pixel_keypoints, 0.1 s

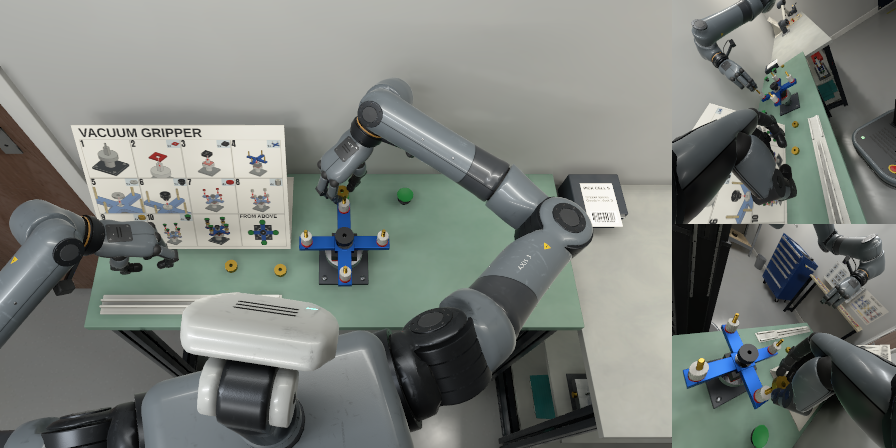R 14 -67 1101, 0 44 90, -84 49 -24, 18, tips 17 30 123, 25 63 124, 6 65 125, -13 42 57. L -341 77 1006, 0 46 89, -94 30 -15, 13, tips 17 -26 108, 26 -67 109, 6 -44 75, -13 -41 66. Camera 1141, 0 -45 -89

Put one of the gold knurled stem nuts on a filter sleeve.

R508402501512446500502453503t501512496i500495499m500492497r500499501 L293518500t500500500i500500500m500500499r500500500
